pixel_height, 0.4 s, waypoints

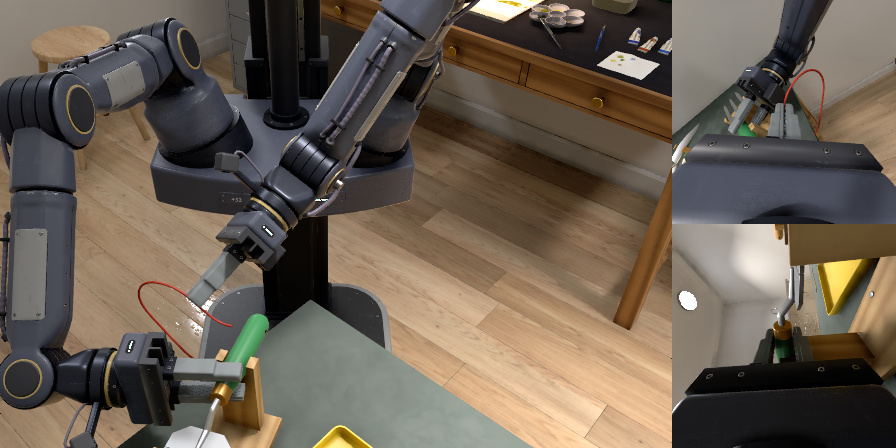R -112 627 490, 100 0 -3, 0 100 0, 26. L -164 598 600, -62 42 -67, -38 59 72, 2. Base. Camera 752, 0 63 78, 100 -1 0

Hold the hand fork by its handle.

R231381124500500500488 L198294154500500500498 B500500500
